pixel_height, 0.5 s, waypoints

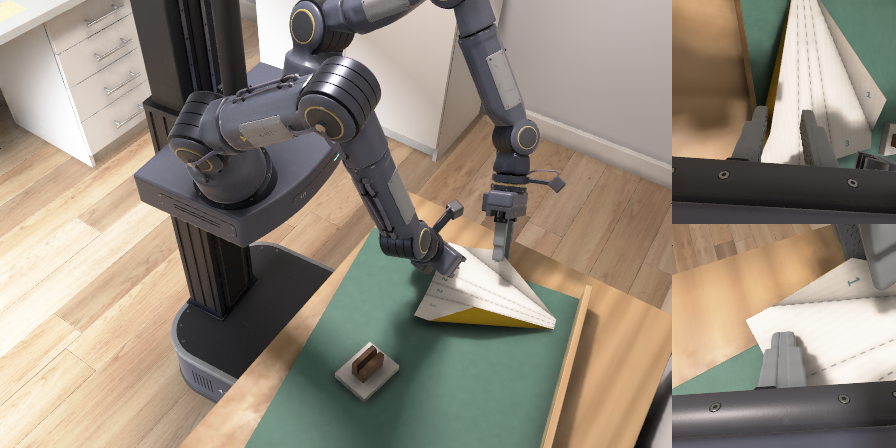R 243 1008 844, 52 74 44, 65 0 -76, 0. L 332 975 826, -8 77 -63, -51 -57 -64, 30. Base. Camera 1039, 1 74 68, 100 -1 0

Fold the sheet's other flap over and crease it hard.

R450258023500500501500 L510279049500500500499 B500500500
